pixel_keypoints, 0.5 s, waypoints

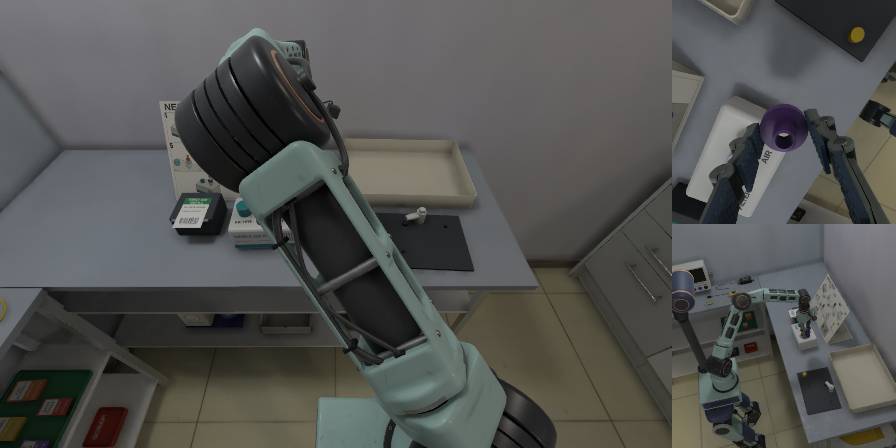R -66 -97 735, 6 67 74, 69 51 -51, 48. Head 1 49. Camera 689, 0 -66 -75

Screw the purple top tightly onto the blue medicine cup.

R427373519428435500449438532
